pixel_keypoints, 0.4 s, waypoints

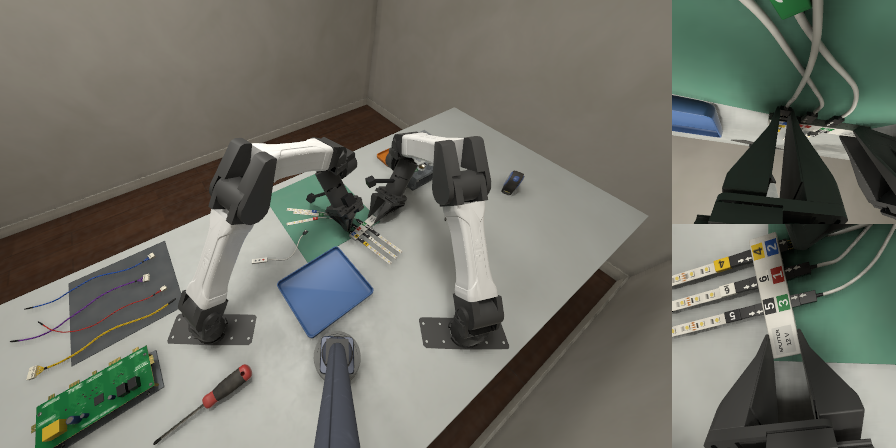R 117 -21 783, -37 83 42, -69 -55 47, 25. L 31 9 762, 44 81 38, 71 -58 40, 9. Camera 634, 0 -59 -81

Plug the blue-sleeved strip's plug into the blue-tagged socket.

R554438500541493503532484497 L493454497512502495508507500
